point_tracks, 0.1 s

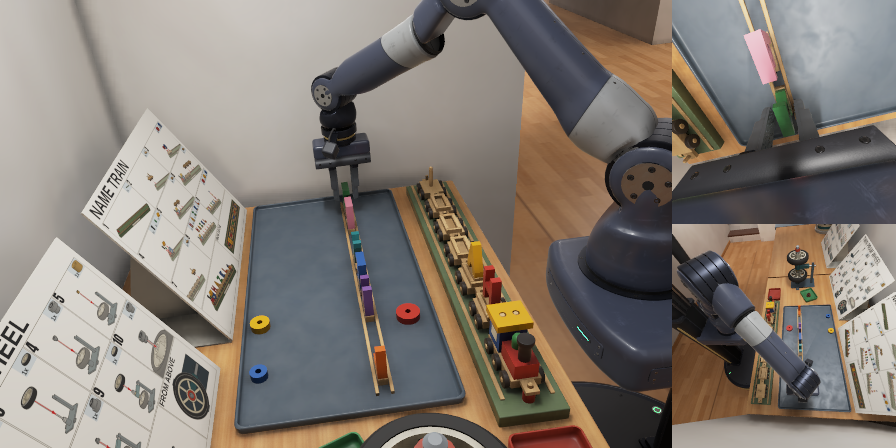R 21 -65 1151, 10 84 53, -99 13 -2, 28. Base. Camera 601, -10 -85 -52
0: (339.1, 138.9, 1.088)
1: (356.3, 190.3, 1.152)
2: (333.5, 193.4, 1.151)
base: (0.000, 0.000, 0.000)

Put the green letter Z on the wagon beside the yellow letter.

0: (339.5, 140.0, 1.089)
1: (356.6, 191.3, 1.153)
2: (333.8, 194.3, 1.152)
